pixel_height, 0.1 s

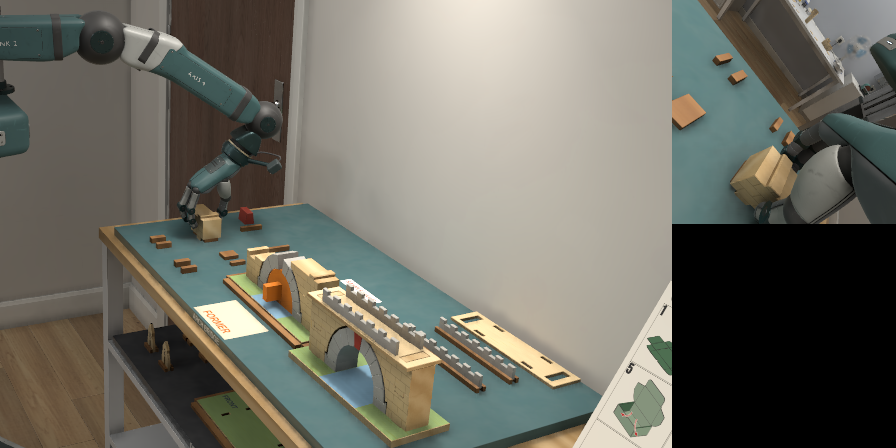R -220 676 1807, -9 99 14, -86 0 -51, 39, tips 15 18 125, 21 72 126, 4 71 126. Base. Camera 732, 2 35 94, 100 -7 0

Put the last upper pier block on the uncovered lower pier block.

R204219056500500500483t500504500i500494500m500497500 B500500500
